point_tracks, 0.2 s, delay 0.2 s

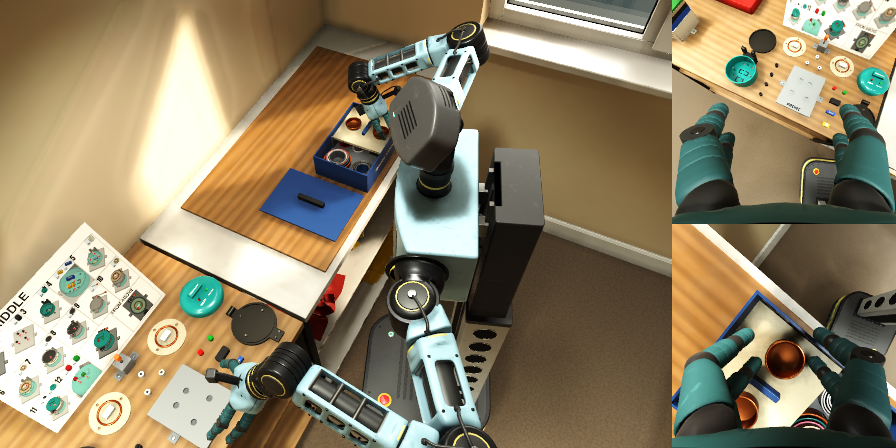R 154 -306 1675, 40 46 79, 21 79 -57, 60, tips 18 -38 131, 19 38 131, -19 36 131, -19 -34 131. L -203 331 1015, -55 45 71, 6 -82 57, 112, tips 19 66 131, 19 -66 131, -19 -66 131, -19 66 131. Base. Camera 1316, -7 -57 -82
0: (371.1, 99.7, 1.580)
1: (381.2, 115.7, 1.698)
2: (388.0, 133.6, 1.652)
3: (0.018, -0.038, 0.131)
4: (0.019, 0.038, 0.131)
5: (-0.019, 0.036, 0.131)
6: (-0.019, -0.034, 0.131)
10: (255.5, 383.8, 0.930)
11: (232.8, 364.8, 1.052)
12: (220.7, 435.4, 0.977)
13: (0.019, 0.066, 0.131)
14: (0.019, -0.066, 0.131)
15: (-0.019, -0.066, 0.131)
16: (-0.019, 0.066, 0.131)
base: (0.000, 0.000, 0.000)

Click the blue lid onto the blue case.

0: (367.1, 94.3, 1.528)
1: (371.9, 110.8, 1.650)
2: (385.3, 127.0, 1.608)
3: (0.018, -0.039, 0.131)
4: (0.019, 0.039, 0.131)
6: (-0.019, -0.035, 0.131)
10: (255.9, 384.2, 0.930)
11: (233.0, 365.0, 1.051)
12: (221.0, 435.7, 0.977)
